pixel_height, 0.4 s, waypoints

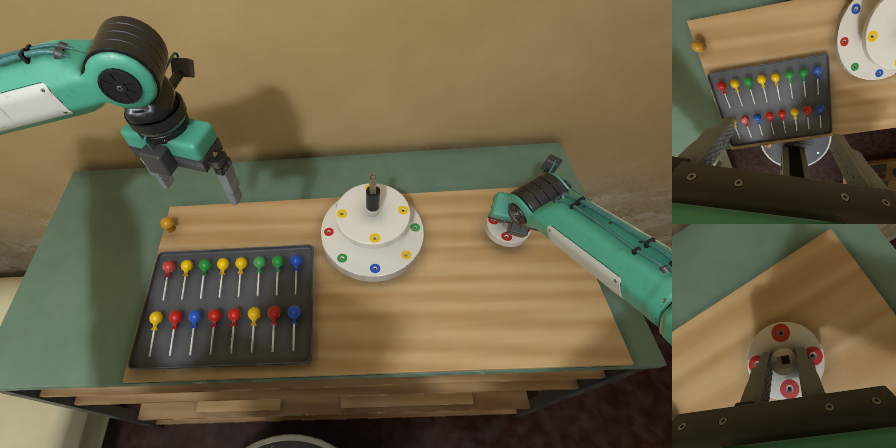R 331 703 457, 16 90 41, 93 0 -37, 27. L -237 438 366, 0 100 0, 95 0 -31, 110. Base. Camera 763, -6 83 55, 100 7 0

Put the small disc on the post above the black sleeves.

R493190191500483500473 L198186326500500500500 B500500500
